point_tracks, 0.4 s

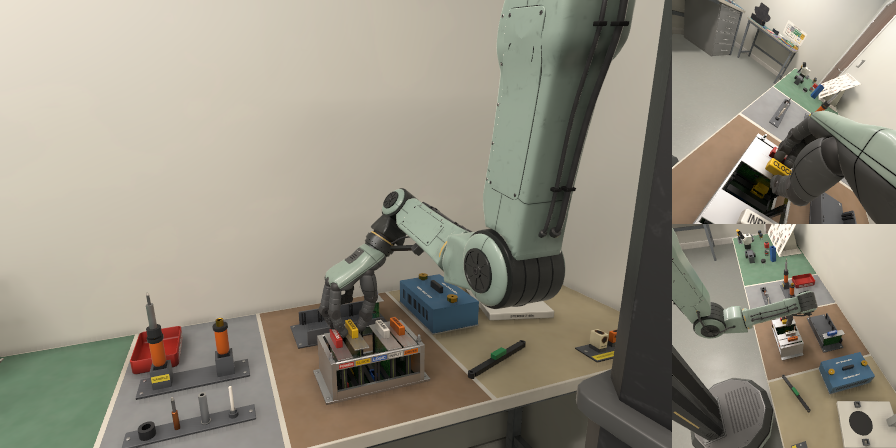R 31 207 843, 2 98 19, -96 7 -27, 21, tips 20 36 148, 31 76 150, 8 76 149, -13 48 76. Base. Camera 1340, -5 -97 -26
0: (349.4, 267.8, 0.820)
1: (359.4, 322.4, 0.849)
2: (340.7, 325.1, 0.838)
3: (0.020, 0.036, 0.148)
4: (0.031, 0.076, 0.150)
5: (0.008, 0.076, 0.149)
6: (-0.013, 0.048, 0.076)
base: (0.000, 0.000, 0.000)

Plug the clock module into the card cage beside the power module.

0: (349.0, 262.8, 0.817)
1: (359.4, 317.7, 0.846)
2: (340.5, 320.5, 0.835)
5: (0.008, 0.076, 0.150)
6: (-0.013, 0.048, 0.078)
